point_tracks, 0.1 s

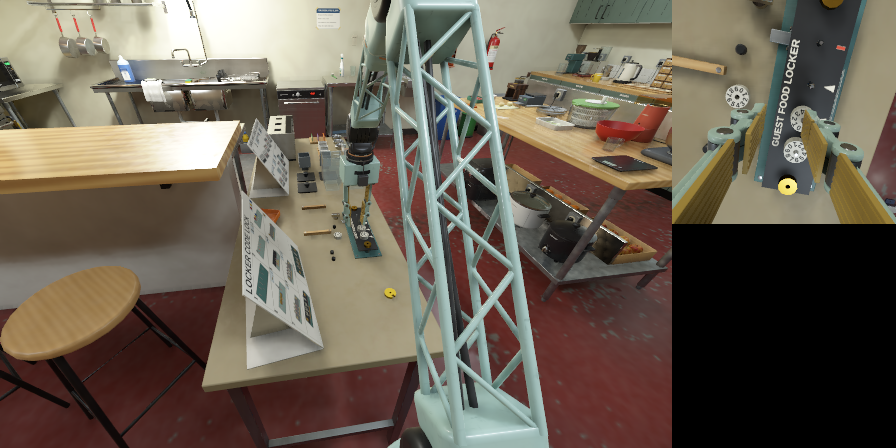R 75 -21 1037, -1 81 59, 98 -11 17, 44. Base. Head -31 36. Camera 680, 0 -81 -59
0: (356.6, 189.7, 0.966)
1: (346.6, 218.5, 1.032)
2: (362.9, 216.6, 1.042)
base: (0.000, 0.000, 0.000)
head: (-0.538, 0.628)

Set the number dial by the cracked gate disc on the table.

0: (362.0, 191.3, 0.972)
1: (352.1, 220.0, 1.037)
2: (368.2, 217.8, 1.048)
